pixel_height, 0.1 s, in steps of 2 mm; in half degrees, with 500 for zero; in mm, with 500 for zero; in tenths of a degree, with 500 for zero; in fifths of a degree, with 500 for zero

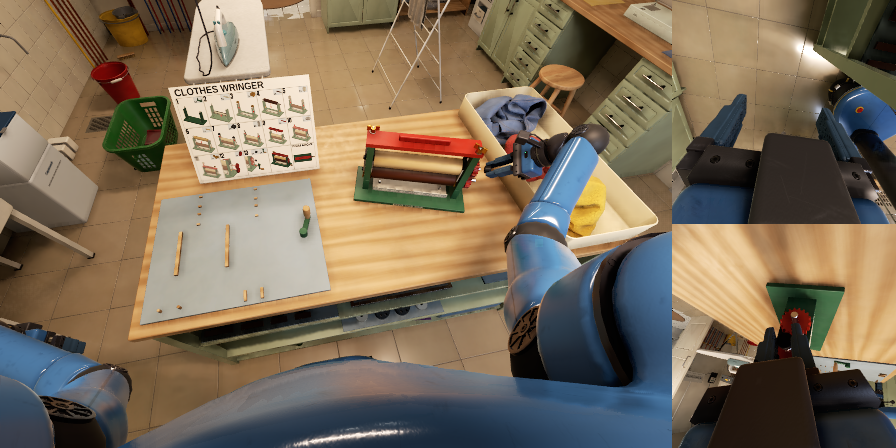R 464 617 578, -48 80 36, -13 34 -93, 21. L -709 775 103, 0 100 0, 99 0 17, 94. Base. Head -10 58. Camera 1573, 0 85 53, 100 0 0

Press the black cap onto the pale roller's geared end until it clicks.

R489168479500500501492 L057350399 B500500500 E500500
